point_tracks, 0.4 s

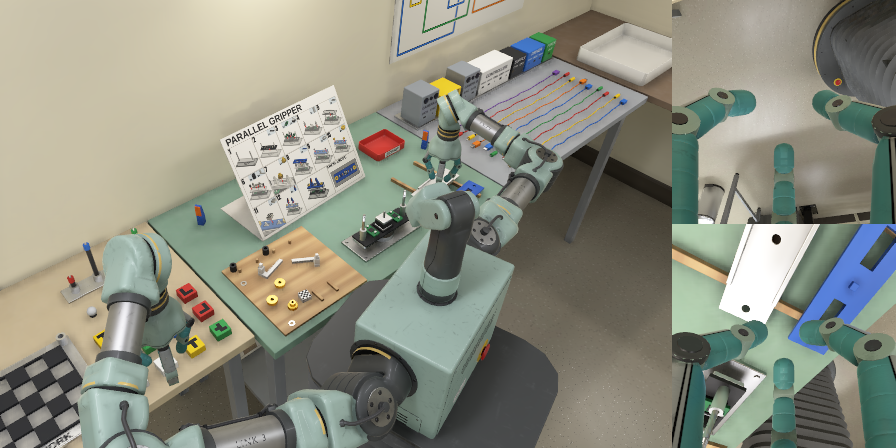R 301 -131 1690, -3 74 67, 72 48 -50, 29, tips 0 -23 147, 20 11 146, -20 11 146. L -284 228 971, -3 74 67, 55 -55 63, 50, tips 0 33 147, 29 -16 147, -29 -17 146. Base. Camera 1130, 3 -74 -67
0: (444.9, 143.5, 1.610)
1: (431.5, 174.2, 1.703)
2: (445.3, 181.7, 1.678)
3: (0.000, -0.023, 0.147)
4: (0.020, 0.011, 0.146)
5: (-0.020, 0.011, 0.146)
10: (151.7, 314.1, 0.890)
11: (180.1, 345.2, 0.993)
12: (149.4, 374.6, 0.949)
13: (0.000, 0.033, 0.147)
14: (0.029, -0.016, 0.147)
15: (-0.029, -0.017, 0.146)
base: (0.000, 0.000, 0.000)

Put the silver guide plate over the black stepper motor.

0: (446.9, 140.4, 1.674)
1: (433.9, 170.1, 1.767)
2: (447.5, 177.0, 1.743)
10: (151.7, 314.1, 0.890)
11: (180.1, 345.1, 0.993)
12: (149.3, 374.7, 0.949)
base: (0.000, 0.000, -0.001)
